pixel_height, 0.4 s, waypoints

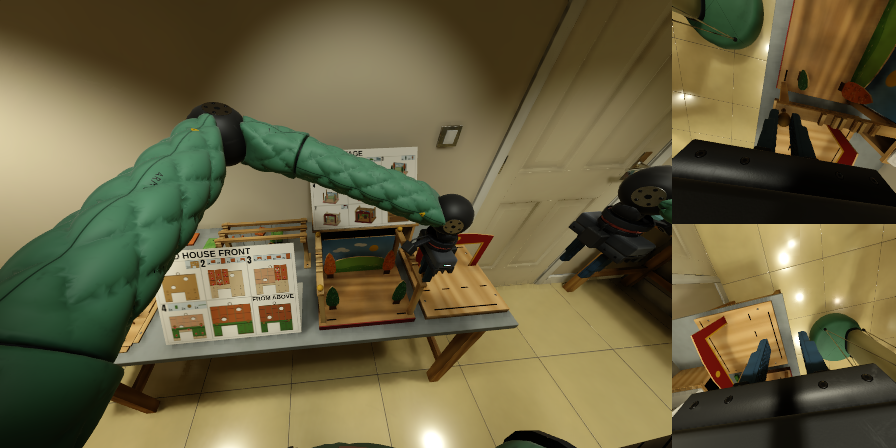R 575 429 344, 0 100 0, 9 0 -100, 40. L 242 508 378, -1 100 0, -9 0 100, 17. Base. Camera 721, 0 65 76, 100 1 0

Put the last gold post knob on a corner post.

R575263292500500500500 L424274207500500499483 B500500500
